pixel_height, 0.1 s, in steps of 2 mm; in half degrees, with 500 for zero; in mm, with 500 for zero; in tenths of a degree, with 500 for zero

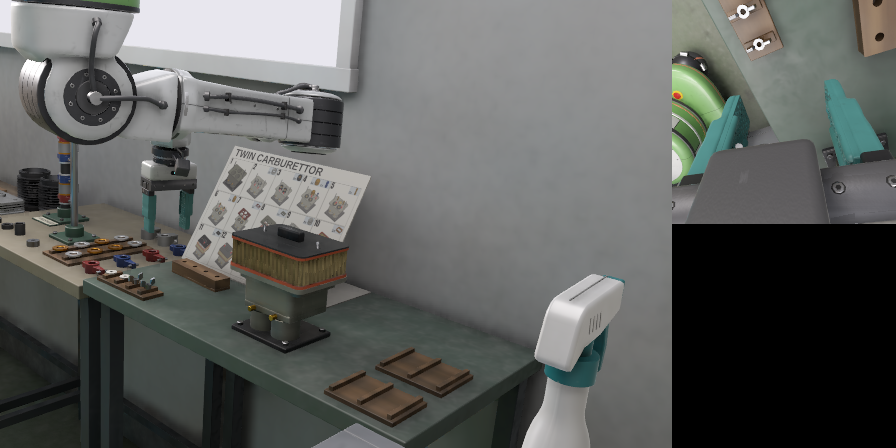R -303 353 1310, -2 100 2, 78 1 62, 64. Base. Camera 1306, 2 24 97, 100 -8 0

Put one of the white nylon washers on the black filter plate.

R147232462498477497499 B500500500
